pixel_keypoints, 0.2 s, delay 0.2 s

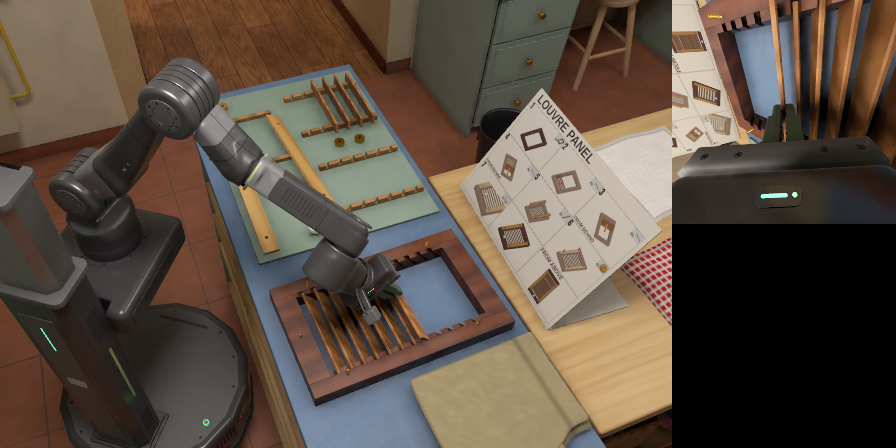R 117 137 1278, 57 29 77, -71 63 30, 5. Base. Camera 2001, 0 -65 -76

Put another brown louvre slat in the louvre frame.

R526580509562596508556604506 B500500500
